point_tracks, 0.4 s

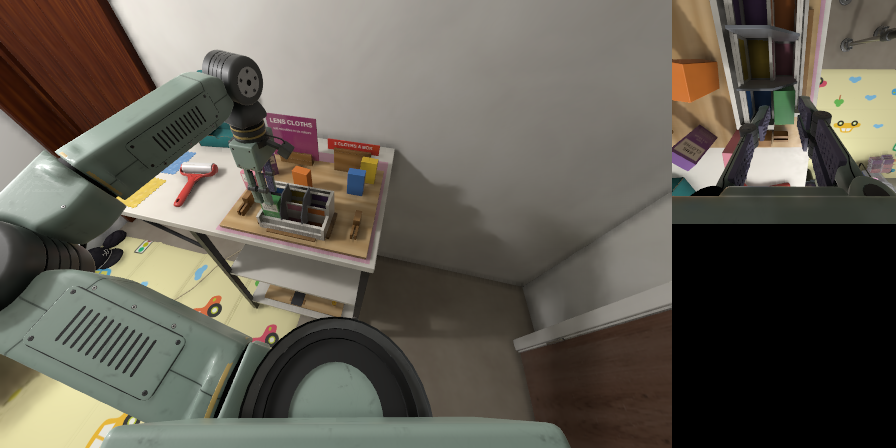R -170 -81 555, -1 64 77, -25 74 -62, 35. Base. Camera 502, 0 -63 -78
0: (253.4, 146.5, 0.462)
1: (271.3, 183.1, 0.572)
2: (261.4, 197.7, 0.537)
base: (0.000, 0.000, 0.000)

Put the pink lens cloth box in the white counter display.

0: (238.9, 116.6, 0.449)
1: (261.0, 159.1, 0.560)
2: (248.2, 173.9, 0.523)
